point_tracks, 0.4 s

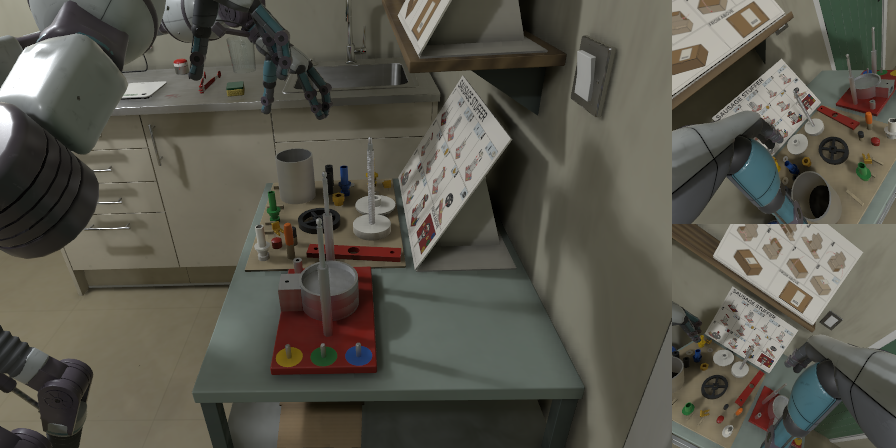R -157 -253 796, 6 86 51, 100 -3 -6, 119, tips 21 -14 152, 30 130 154, 6 130 155. L -98 -264 1129, 6 87 50, -92 -15 37, 119, tips 21 14 152, 30 -130 154, 6 -130 154. Base. Camera 1419, -6 -86 -51
0: (225.3, -15.0, 0.735)
1: (195.7, 69.0, 0.800)
2: (280.3, 64.9, 0.792)
3: (0.021, -0.014, 0.152)
4: (0.030, 0.130, 0.154)
5: (0.006, 0.130, 0.155)
10: (286.6, 54.0, 1.070)
11: (266.0, 106.3, 1.155)
12: (319.6, 110.1, 1.104)
13: (0.021, 0.014, 0.152)
14: (0.030, -0.130, 0.154)
15: (0.006, -0.130, 0.154)
base: (0.000, 0.000, 0.000)

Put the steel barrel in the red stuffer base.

0: (225.2, -15.3, 0.735)
1: (195.6, 68.8, 0.800)
2: (280.3, 64.6, 0.791)
10: (287.3, 56.9, 1.072)
11: (266.8, 108.7, 1.158)
12: (320.4, 112.7, 1.107)
